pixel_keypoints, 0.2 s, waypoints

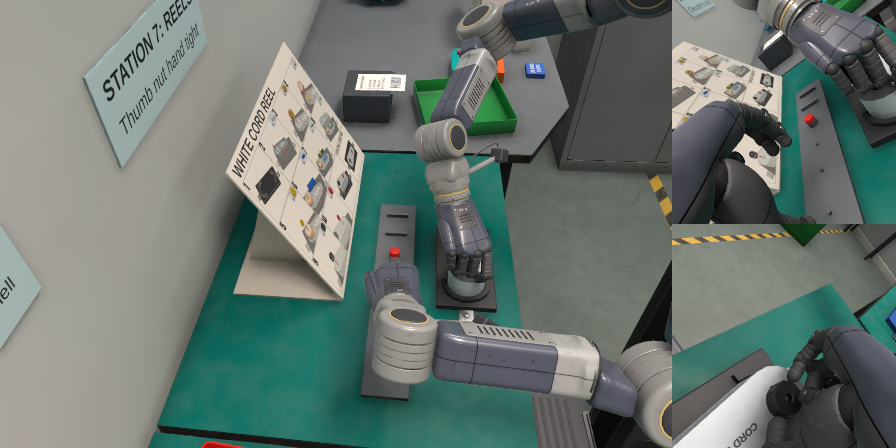R 235 80 968, 5 72 69, 31 65 -70, 20, tips 17 22 107, 17 72 107, 7 43 74, -10 40 66, -21 39 59. L 101 125 838, 5 45 89, 1 89 -45, 65, tips 15 -7 125, 24 -87 126, 7 -86 125, -10 -40 66, -21 -39 60. Base. Camera 794, -6 -72 -69

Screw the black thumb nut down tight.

R639493500621558496640574502t500499500i500499500m500500500l500500500 L568577500565661499562579501t500500500i500500500m500500500r500500499l500500500
